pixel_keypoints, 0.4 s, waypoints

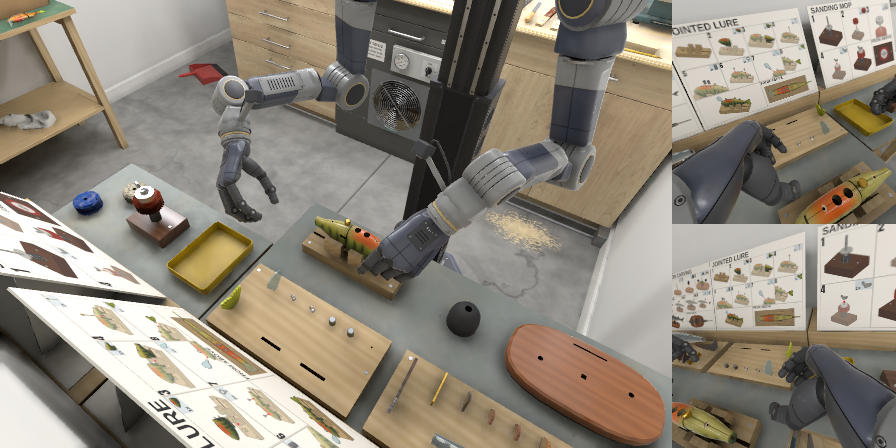R -143 -35 806, 61 76 24, -55 62 -56, 38, tips 15 20 124, 21 73 125, 4 73 125, -13 74 121, -28 76 110. L 66 59 714, -41 36 84, 63 -55 55, 29, tips 15 -17 125, 15 -78 126, 6 -44 75, -10 -40 66, -22 -39 60. Base. Camera 1569, 2 -66 -75

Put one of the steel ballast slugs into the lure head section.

R386401499438459501417488497t500500500m500500500r500499500l500500500 L580627494533618480523640491t500491499i500512499m500500500r500500500l500500500 B500500500
